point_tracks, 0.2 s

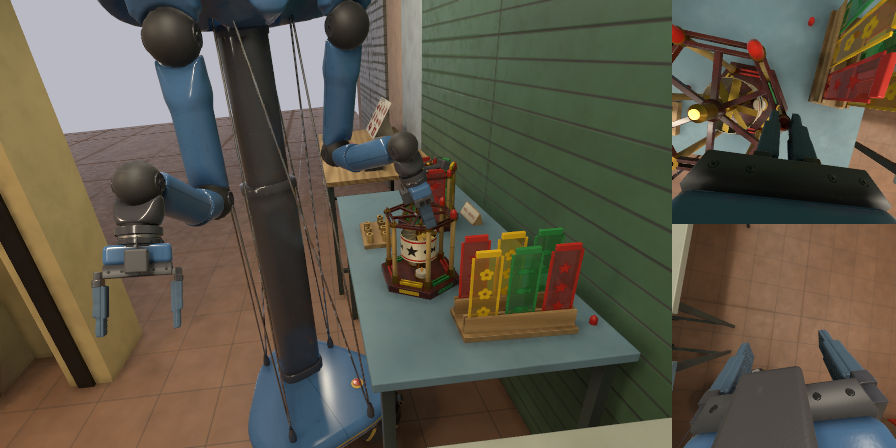R -306 156 584, 7 99 -11, -93 3 -37, 94. L 253 -7 1013, 39 83 41, 7 41 -91, 16. Base. Camera 1447, -9 -90 -42
0: (138.7, 246.2, 0.598)
1: (179.1, 318.3, 0.605)
2: (97.4, 327.4, 0.563)
10: (414.6, 182.0, 0.964)
11: (430.1, 223.2, 0.997)
12: (426.1, 217.8, 1.029)
base: (0.000, 0.000, 0.000)

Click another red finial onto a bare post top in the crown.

0: (139.0, 246.3, 0.597)
1: (179.4, 318.5, 0.605)
2: (97.6, 327.5, 0.563)
10: (414.4, 184.6, 0.967)
11: (428.8, 224.4, 1.007)
12: (426.6, 221.3, 1.025)
